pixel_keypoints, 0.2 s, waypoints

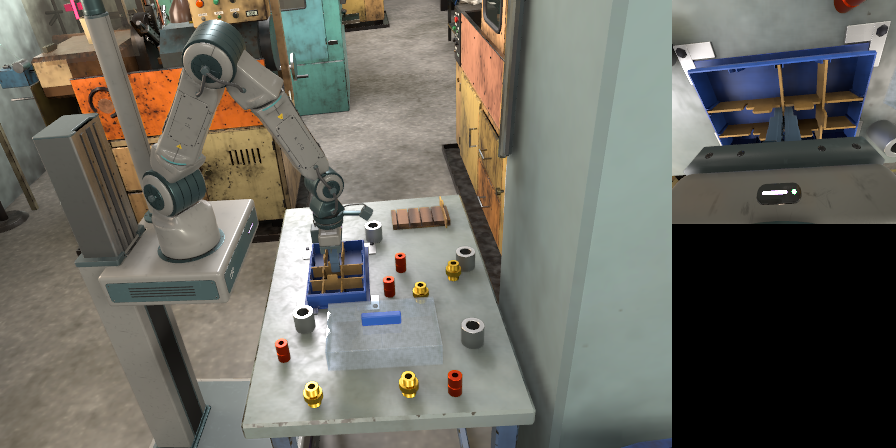R -1 100 1304, 11 85 52, -3 53 -85, 2. Base. Camera 796, -11 -85 -52

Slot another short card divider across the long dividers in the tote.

R493497500499555505498568496 B500500500
